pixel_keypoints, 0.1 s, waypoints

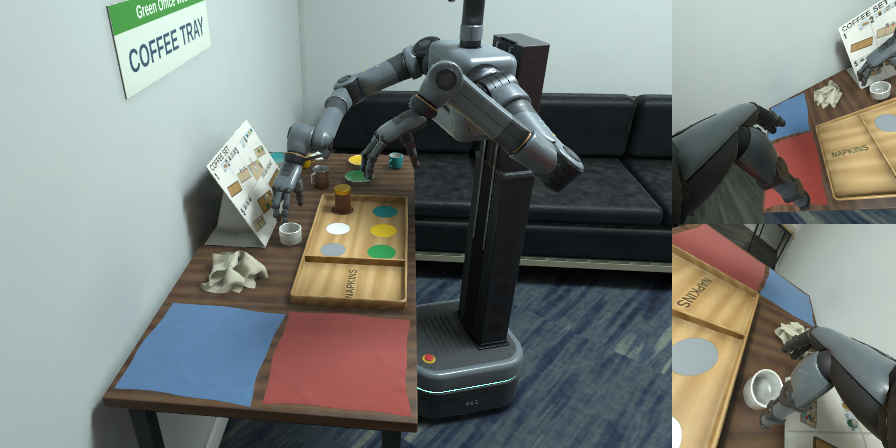R -134 -43 1628, 2 87 49, -45 44 -77, 93, tips 17 -8 123, 29 102 125, 6 102 125, -13 40 67. L 125 -130 1226, 2 87 49, 98 -12 17, 96, tips 17 13 122, 29 -106 123, 6 -107 125, -18 -107 121. Base. Camera 868, -2 -87 -49

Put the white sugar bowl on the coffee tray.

R452424501463468499446490504t500500500i500500500m500500500r500500500 L556336500 B500500499
